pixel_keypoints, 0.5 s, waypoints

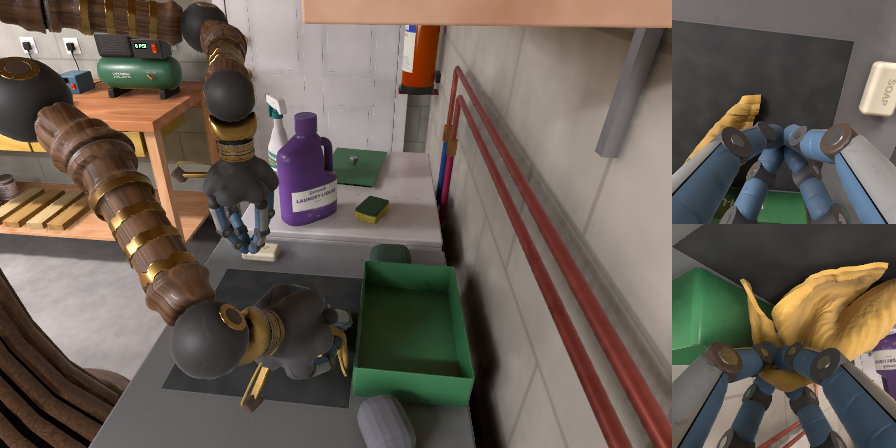R -9 168 708, 45 16 88, -29 -91 31, 9, tips 0 -20 183, 7 -9 178, -4 9 177, -14 -4 182. L -169 35 829, 0 85 52, -70 -37 61, 3, tips 0 11 179, 10 0 180, -1 -12 180, -11 0 180. Base. Camera 610, 0 -85 -52

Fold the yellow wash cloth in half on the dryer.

R455636486497638490493620486t500537477i464509470m504467473r544504466 L405442500409522498414527502t500495497i494499496m498507496r507501496 B500500500
